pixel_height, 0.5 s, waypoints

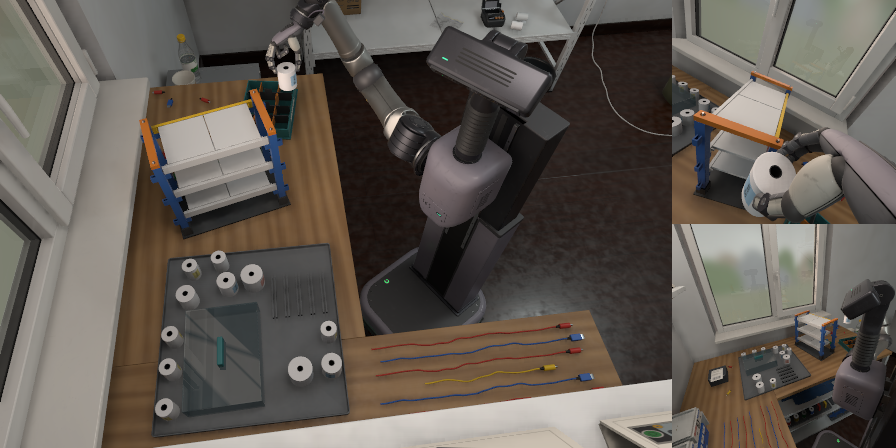R -135 830 1038, 5 90 -44, -99 1 -11, 44, tips 14 11 105, 20 68 105, 6 67 105, -8 37 47. Base. Camera 1207, 0 84 54, 100 0 0

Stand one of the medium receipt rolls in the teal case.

R277071281501510501485t501518497i499491499m500490498r500500500 B500500500
